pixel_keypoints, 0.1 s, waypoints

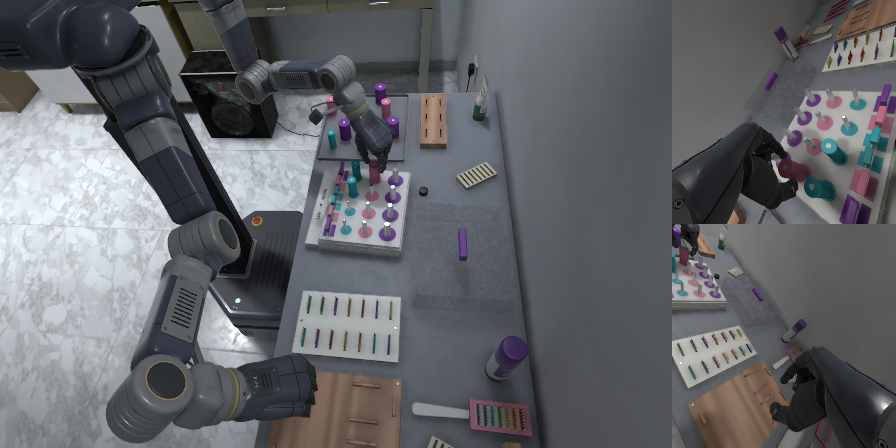R -66 248 613, 12 56 82, 94 -32 8, 17, tips 15 24 124, 15 69 126, 6 44 74, -10 40 66, -21 39 60. L 96 -151 1035, 12 56 82, -70 -54 47, 20, tips 15 -23 124, 15 -71 126, 7 -45 63, -10 -43 56, -22 -42 51. Base. Camera 881, -12 -56 -82

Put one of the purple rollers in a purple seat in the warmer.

R436712500445750501465739500t500500500i500500500m500500500r500500500l500500500 L534350486530397490543410486t500504500i500495500m500501505r500501506l500502505 B500499500
